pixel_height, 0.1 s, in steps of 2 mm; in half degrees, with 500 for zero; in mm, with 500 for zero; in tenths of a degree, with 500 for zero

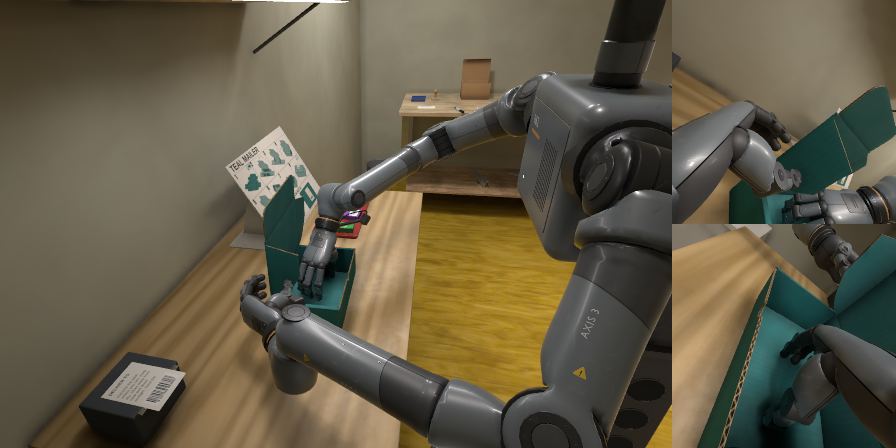R -58 607 777, -2 100 0, -45 -1 -89, 77, tips 16 1 124, 28 93 125, 6 96 125, -17 93 121. L -151 488 627, 19 11 98, 98 1 -19, 38, tips 17 -20 123, 26 -75 124, 6 -74 124, -15 -74 121. Base. Camera 1506, -2 49 87, 100 4 0

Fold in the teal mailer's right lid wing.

R324287442500500498484t501511501i499493501m500497500r500500500 L263294508500500500509t500504501i500497500m500496501r500496500 B500500500
